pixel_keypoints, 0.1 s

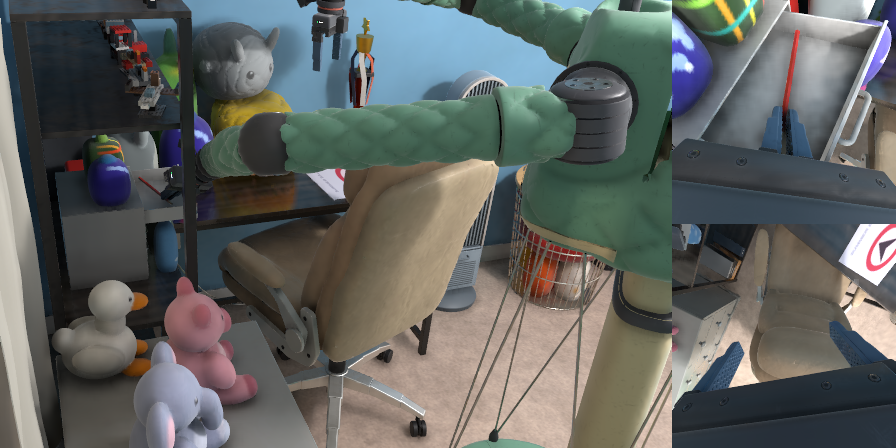R -23 -415 1838, -7 87 49, 39 -43 82, 110. L -436 -75 1879, -69 38 62, 68 6 73, 7. Camera 1074, 7 -87 -49

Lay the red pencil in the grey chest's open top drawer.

R493183500480264500500246500 L358431502335459501329459504
